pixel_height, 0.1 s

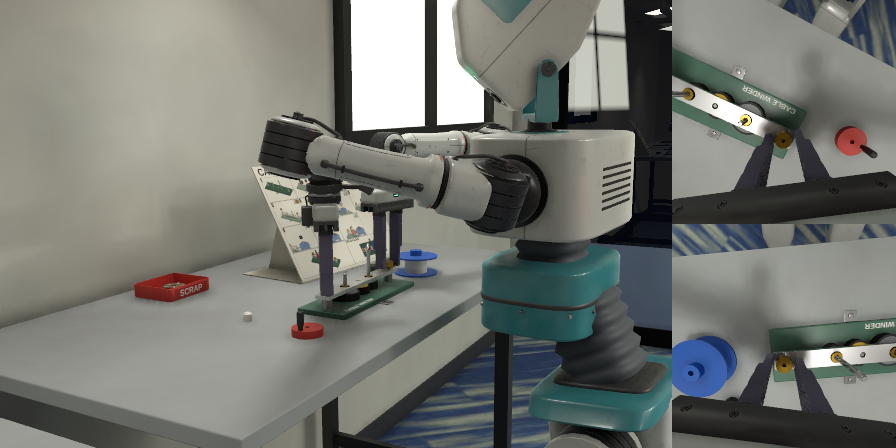R 110 338 1624, 0 100 0, -70 0 -71, 37. L -25 338 1401, 0 100 0, 5 0 -100, 37. Base. Camera 394, 0 15 99, 100 2 0

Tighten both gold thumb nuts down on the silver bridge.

R387261056500500500463 L325285056500500500463
